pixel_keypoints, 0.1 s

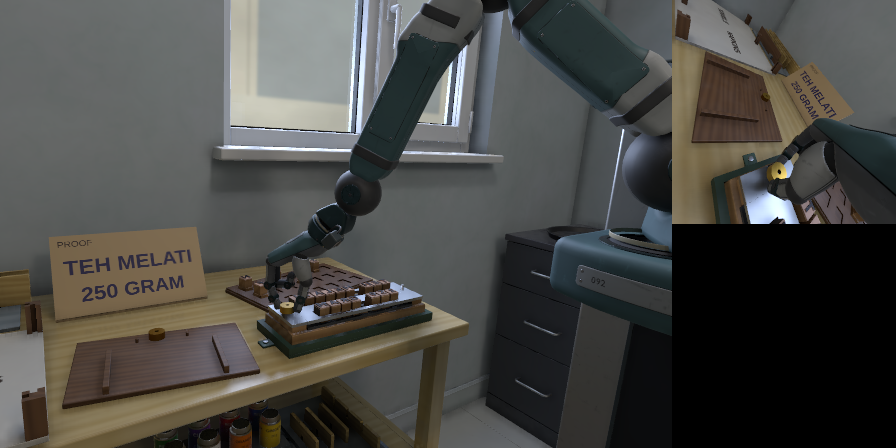R -87 140 774, -5 98 20, -93 -12 35, 11, tips 12 28 125, 17 63 125, 6 44 70. Base. Camera 365, 5 -98 -20

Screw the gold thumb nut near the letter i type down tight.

R452518500459619499442613501t503498500i499503500m500500499 B500500500
